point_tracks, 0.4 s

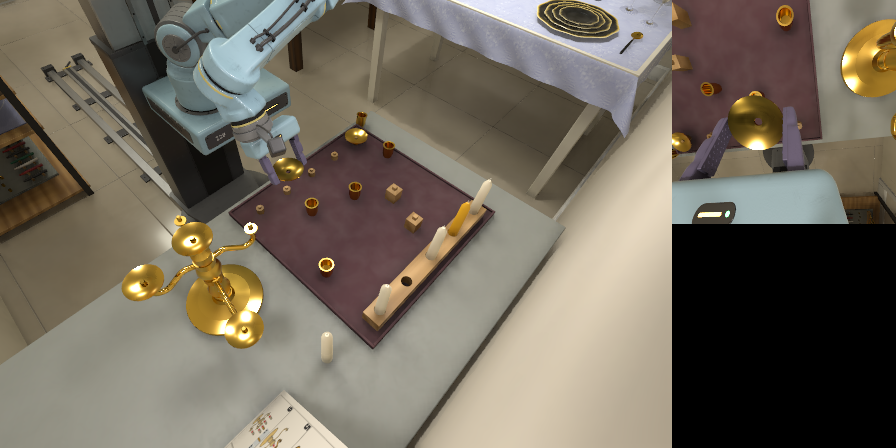R -112 -89 679, 30 76 57, -68 59 -43, 60. Camera 684, 2 -58 -82
0: (246.6, 115.8, 0.610)
1: (290.4, 164.4, 0.696)
2: (258.6, 187.2, 0.662)

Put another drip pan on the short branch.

0: (212.1, 128.8, 0.544)
1: (260.4, 187.5, 0.621)
2: (223.1, 206.2, 0.596)
